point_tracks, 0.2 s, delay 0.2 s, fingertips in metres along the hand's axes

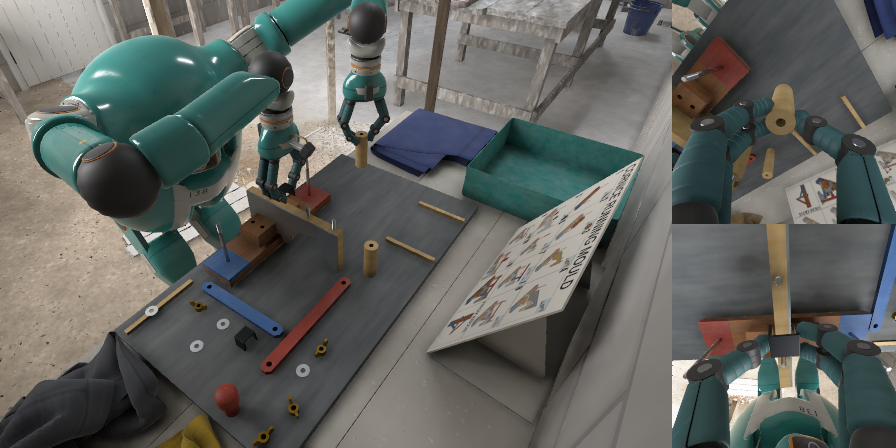R -102 -71 844, 2 74 67, -59 55 -59, 23, tips 0 -20 144, 12 20 146, -12 20 146. L 60 -196 929, 1 74 67, 99 -12 12, 16, tips 0 16 144, 12 -17 146, -12 -17 146. Base. Camera 686, -2 -74 -67
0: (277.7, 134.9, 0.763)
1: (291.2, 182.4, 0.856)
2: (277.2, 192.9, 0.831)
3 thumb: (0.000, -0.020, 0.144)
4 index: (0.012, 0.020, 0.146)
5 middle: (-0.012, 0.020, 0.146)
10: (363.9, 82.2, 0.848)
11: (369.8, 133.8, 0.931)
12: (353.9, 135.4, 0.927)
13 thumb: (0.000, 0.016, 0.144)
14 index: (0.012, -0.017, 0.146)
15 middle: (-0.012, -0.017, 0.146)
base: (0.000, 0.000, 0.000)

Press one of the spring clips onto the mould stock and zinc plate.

0: (277.4, 137.6, 0.770)
1: (288.1, 185.9, 0.860)
2: (279.1, 192.8, 0.843)
3 thumb: (0.000, 0.008, 0.130)
4 index: (0.012, -0.005, 0.135)
5 middle: (-0.012, -0.003, 0.136)
10: (364.0, 82.3, 0.848)
11: (366.6, 134.2, 0.930)
12: (357.2, 135.1, 0.927)
13 thumb: (0.000, 0.000, 0.137)
14 index: (0.012, -0.003, 0.140)
15 middle: (-0.012, -0.002, 0.140)
